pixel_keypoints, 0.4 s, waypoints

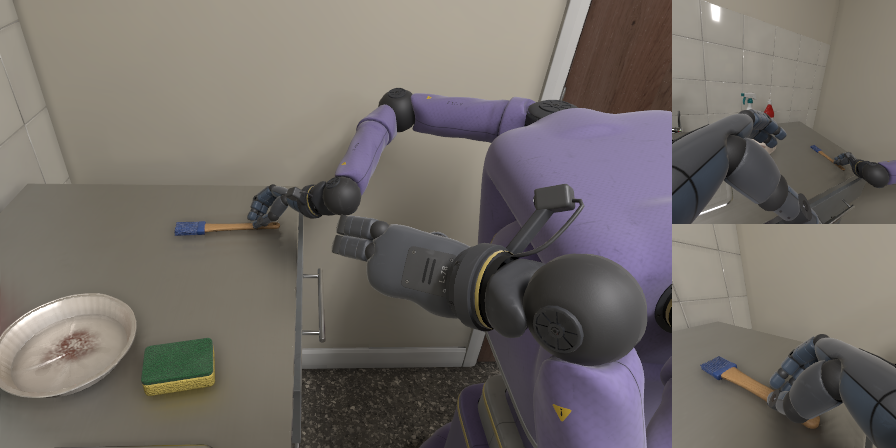R -161 -10 988, -73 64 25, -35 -66 66, 3, tips 19 29 106, 26 47 106, 7 47 106. L 56 25 483, -7 6 100, 97 24 5, 83, tips 17 11 104, 26 -92 107, 7 -92 107. Camera 729, 4 -82 -58

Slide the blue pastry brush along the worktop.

R473438495433497503431489500t499510497i500493497m500497499 L584534500603554500505518500
